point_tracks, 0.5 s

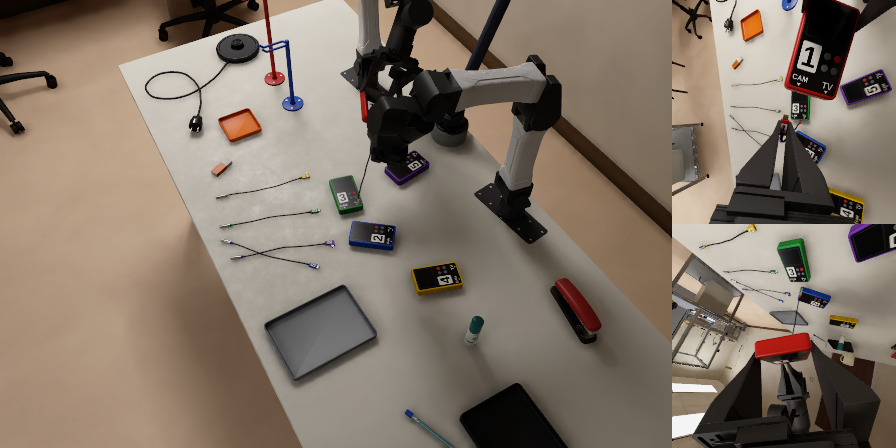R 93 -310 1378, -32 95 7, 89 27 37, 64. L 81 -202 1277, -45 19 87, 89 20 41, 10. Camera 1178, -1 -60 -80
0: (390.8, 42.8, 1.369)
1: (358.8, 85.5, 1.362)
2: (389.6, 98.1, 1.393)
10: (401.8, 111.1, 1.172)
11: (377.8, 132.8, 1.283)
12: (366.0, 129.2, 1.271)

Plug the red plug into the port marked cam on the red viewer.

0: (390.7, 42.7, 1.369)
1: (360.6, 86.3, 1.364)
2: (387.8, 97.3, 1.392)
10: (401.8, 111.1, 1.172)
11: (375.8, 132.2, 1.281)
12: (367.9, 129.8, 1.273)
